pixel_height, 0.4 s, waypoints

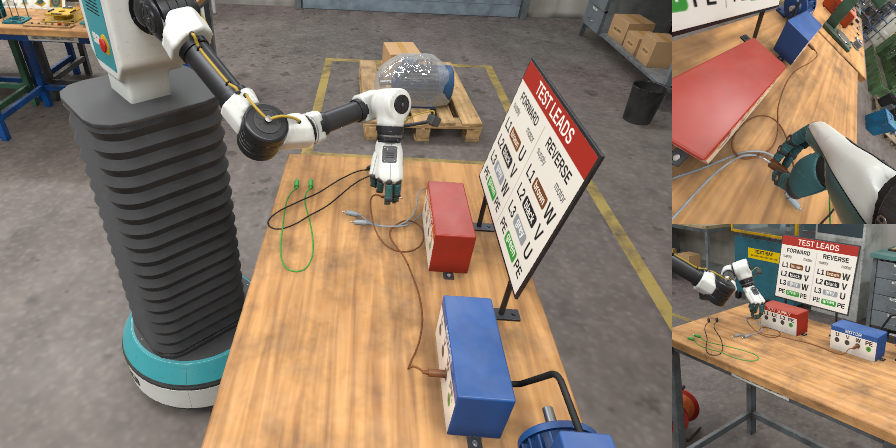R 151 692 1024, 1 98 20, -7 20 -98, 9, tips 16 34 124, 25 58 126, 6 58 125, -11 43 56, -22 42 51. Base. Camera 780, 1 61 79, 100 -2 0

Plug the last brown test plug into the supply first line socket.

R389195088500500500491t502513496i498494497m500495498r500500500l500500500 B518516493
